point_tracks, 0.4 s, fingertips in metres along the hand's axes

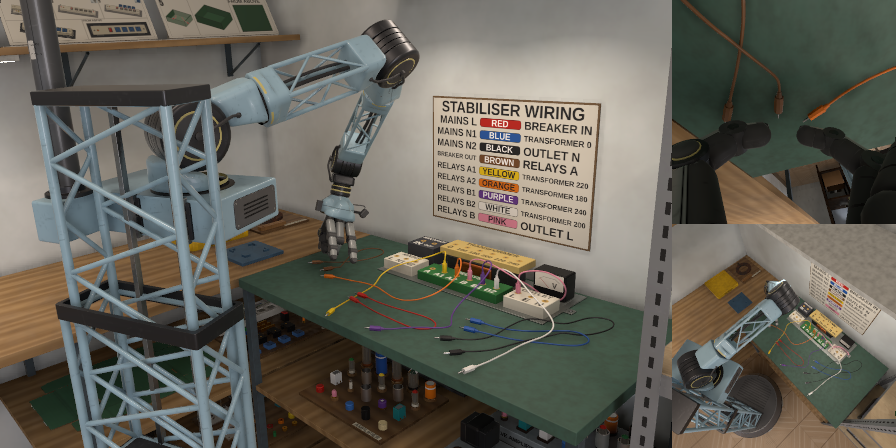R -24 88 1828, -20 98 7, 34 14 -93, 26, tips 0 -26 157, 30 125 157, 0 24 160, -30 125 157. Camera 1505, -5 -96 -29
0: (334.9, 213.1, 1.819)
1: (324.2, 251.4, 1.850)
2: (329.3, 254.3, 1.807)
3 thumb: (0.000, -0.026, 0.157)
4 index: (0.030, 0.125, 0.157)
5 middle: (0.000, 0.024, 0.160)
6 ring: (-0.030, 0.125, 0.157)

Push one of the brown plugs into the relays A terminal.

0: (338.5, 218.7, 1.827)
1: (327.7, 256.7, 1.858)
2: (332.8, 259.8, 1.816)
3 thumb: (0.000, -0.026, 0.158)
6 ring: (-0.030, 0.124, 0.157)
